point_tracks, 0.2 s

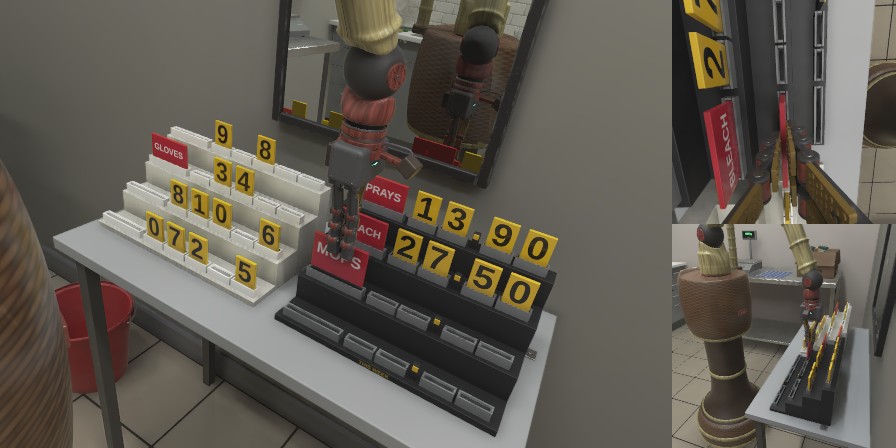R 12 33 742, -14 85 50, -50 37 -78, 5. Base. Camera 1272, 13 -86 -49
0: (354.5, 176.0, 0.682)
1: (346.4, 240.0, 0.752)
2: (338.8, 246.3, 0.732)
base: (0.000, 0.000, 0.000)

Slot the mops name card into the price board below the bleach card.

0: (353.8, 181.8, 0.687)
1: (345.2, 245.5, 0.755)
2: (339.1, 250.6, 0.739)
